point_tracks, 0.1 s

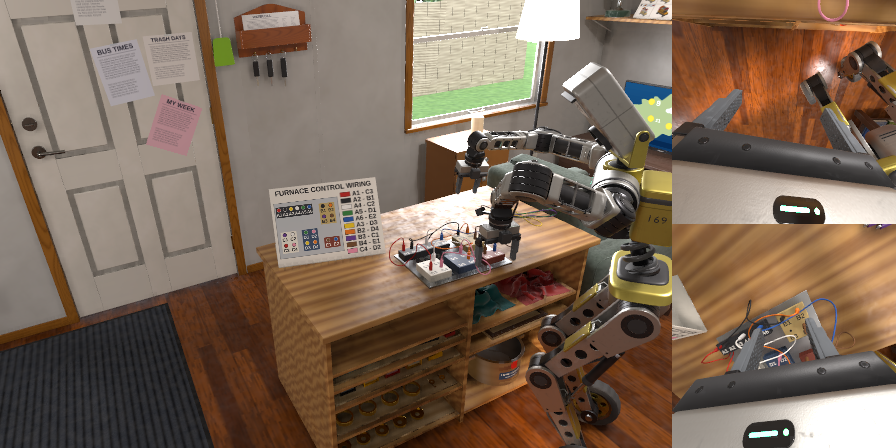R 499 -129 1893, -5 80 60, 99 -5 14, 58. L 499 110 1544, 4 89 45, 97 -15 21, 110. Base. Camera 990, -5 -89 -45
0: (472.1, 162.0, 1.821)
1: (455.7, 189.7, 1.887)
2: (475.0, 188.8, 1.899)
10: (498.7, 224.0, 1.490)
11: (513.2, 254.8, 1.558)
12: (475.9, 261.8, 1.531)
base: (0.000, 0.000, 0.000)

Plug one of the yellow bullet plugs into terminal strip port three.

0: (475.1, 158.1, 1.851)
1: (458.8, 186.7, 1.907)
2: (478.4, 187.5, 1.913)
10: (498.6, 224.1, 1.490)
11: (513.2, 254.9, 1.558)
12: (475.8, 261.9, 1.531)
